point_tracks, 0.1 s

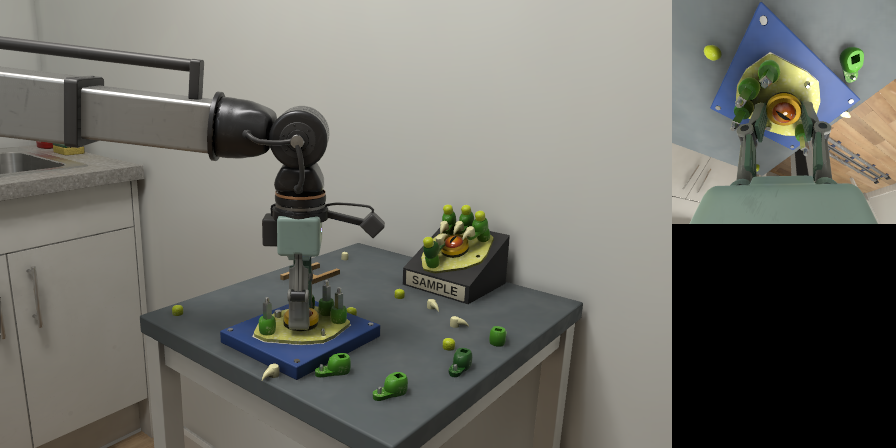R -46 112 802, -1 96 28, -3 27 -96, 44. Base. Camera 366, 1 -96 -27
0: (299.6, 220.7, 0.769)
1: (301.8, 298.8, 0.833)
2: (297.7, 318.7, 0.771)
base: (0.000, 0.000, 0.000)

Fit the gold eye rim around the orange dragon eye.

0: (300.4, 220.6, 0.769)
1: (302.1, 297.4, 0.838)
2: (297.4, 320.3, 0.766)
